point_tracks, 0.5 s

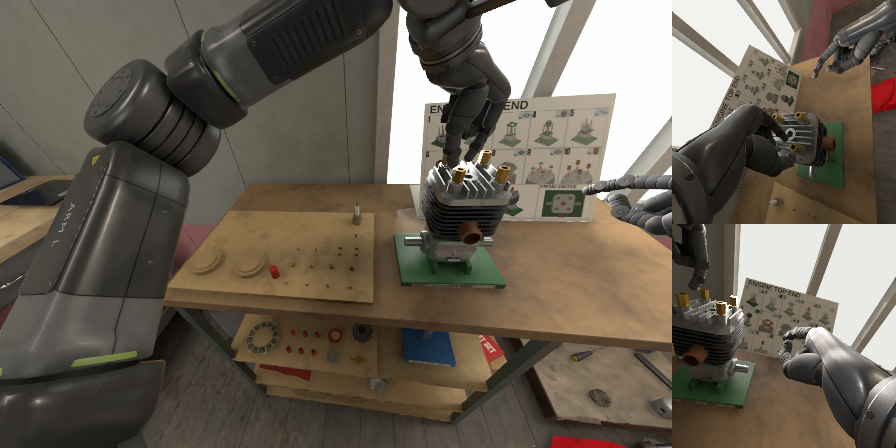R 376 9 309, -25 35 90, 27 -87 42, 0, tips 33 78 94, 29 110 121, 5 40 64, -10 38 59, -22 37 55. L 186 -100 329, 8 77 64, -87 36 -34, 10, tips 15 -29 124, 15 -64 126, 6 -43 74, -10 -40 66, -22 -39 59. Base. Head 25 30. Camera 411, -8 -77 -64
0: (788.2, 185.6, 0.201)
1: (609.3, 235.8, 0.305)
2: (605.9, 223.1, 0.313)
3: (0.033, 0.078, 0.094)
4: (0.029, 0.110, 0.121)
5: (0.005, 0.040, 0.064)
6: (-0.010, 0.038, 0.059)
7: (-0.022, 0.037, 0.055)
10: (491.8, 52.3, 0.252)
11: (454.5, 157.5, 0.324)
12: (468.3, 152.1, 0.334)
13: (0.015, -0.029, 0.124)
14: (0.015, -0.064, 0.126)
15: (0.006, -0.043, 0.074)
16: (-0.010, -0.040, 0.066)
17: (-0.022, -0.039, 0.059)
base: (0.000, 0.000, 0.000)
head: (0.435, 0.525)

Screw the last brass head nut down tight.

0: (788.6, 185.7, 0.201)
1: (609.5, 235.9, 0.305)
2: (606.0, 223.1, 0.313)
3: (0.032, 0.078, 0.094)
6: (-0.010, 0.037, 0.059)
10: (491.1, 53.5, 0.253)
11: (455.8, 159.2, 0.321)
12: (466.1, 151.8, 0.338)
13: (0.015, -0.027, 0.124)
14: (0.015, -0.067, 0.126)
